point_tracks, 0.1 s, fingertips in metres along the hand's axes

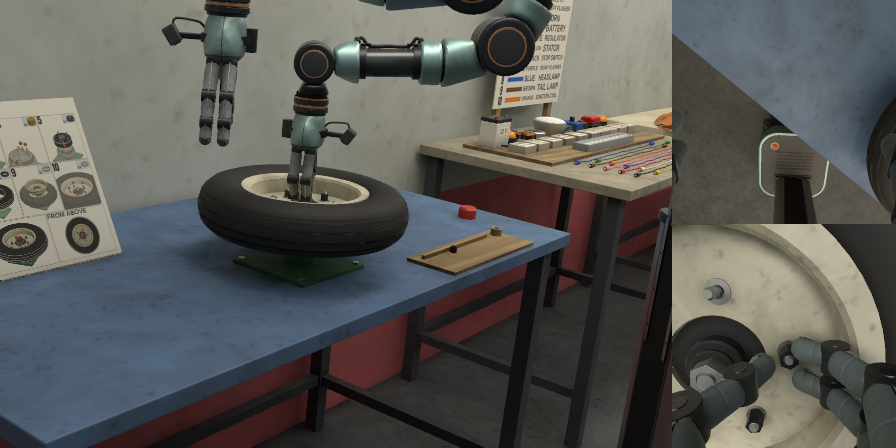R -57 -48 1566, -9 96 27, -19 25 -95, 10, tips 0 -15 146, 12 13 147, -12 13 146. L -157 -136 1220, -9 96 27, -1 -27 96, 126, tips 0 75 145, 12 -74 147, -12 -74 147. Base. Camera 528, 9 -96 -27
0: (307.9, 127.9, 1.534)
1: (304.4, 193.6, 1.581)
2: (300.5, 197.4, 1.552)
3 thumb: (0.000, -0.015, 0.146)
4 index: (0.012, 0.013, 0.147)
5 middle: (-0.012, 0.013, 0.146)
10: (224.8, 34.6, 1.188)
11: (225.9, 115.5, 1.291)
12: (213.4, 133.0, 1.150)
13 thumb: (0.000, 0.075, 0.145)
14 index: (0.012, -0.074, 0.147)
15 middle: (-0.012, -0.074, 0.147)
base: (0.000, 0.000, 0.000)

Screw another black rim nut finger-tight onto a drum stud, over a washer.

0: (307.1, 127.7, 1.533)
1: (299.2, 193.1, 1.579)
2: (304.2, 197.5, 1.552)
3 thumb: (0.000, -0.014, 0.146)
4 index: (0.012, 0.013, 0.146)
10: (224.6, 34.8, 1.188)
11: (225.8, 115.6, 1.291)
12: (213.2, 133.2, 1.150)
